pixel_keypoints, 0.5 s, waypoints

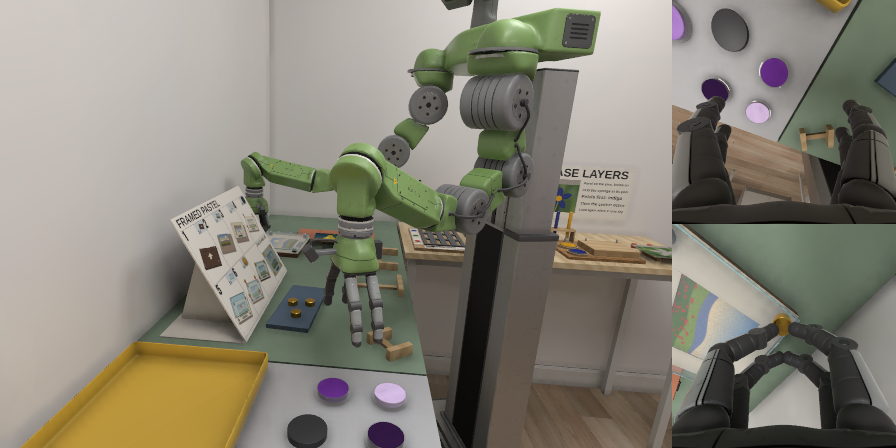R -290 46 1442, -8 95 31, -86 10 -50, 9, tips 18 -13 145, 18 12 145, -18 5 142, -18 -6 142. L 26 161 721, -4 97 25, -32 -25 91, 126, tips 18 74 147, 18 -74 147, -18 -74 147, -18 74 147. Base. Camera 478, 4 -97 -26

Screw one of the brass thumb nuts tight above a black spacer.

R419473502421521500416522506t501519491i500471484m500481489r500519489 L516538500499609500529666500 B500500500
